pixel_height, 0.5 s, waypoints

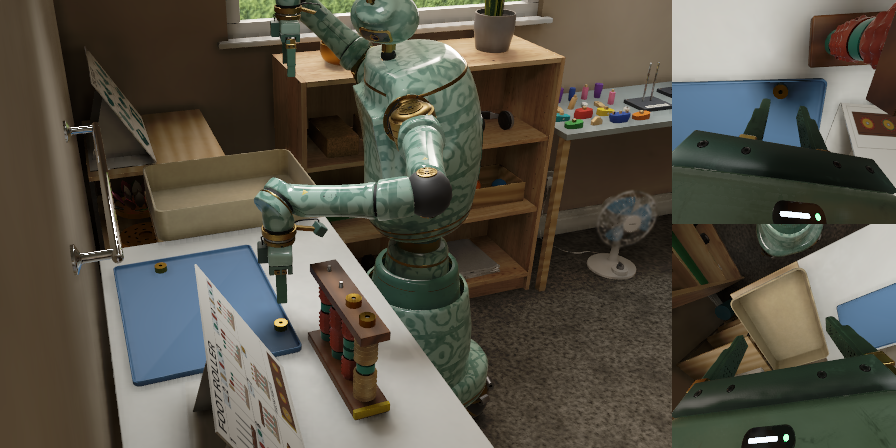R -118 522 1848, -1 100 0, 16 0 -99, 110. L -106 831 1258, 1 100 0, 9 0 -100, 38. Base. Camera 933, 0 47 88, 100 -1 0

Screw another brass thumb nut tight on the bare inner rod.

R288064411 L278321020500483501500 B500500500
